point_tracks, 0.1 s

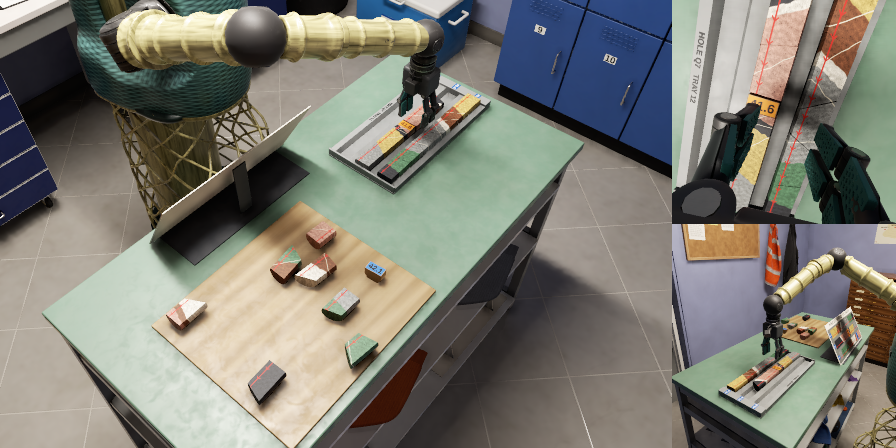R 214 -293 1674, 1 63 78, 76 50 -41, 59. Base. Camera 1210, 0 -64 -77
0: (420.2, 75.2, 1.581)
1: (403.7, 105.7, 1.691)
2: (428.1, 118.6, 1.658)
base: (0.000, 0.000, 0.000)

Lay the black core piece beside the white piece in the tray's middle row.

0: (410.9, 90.0, 1.544)
1: (394.4, 120.3, 1.653)
2: (419.2, 133.8, 1.620)
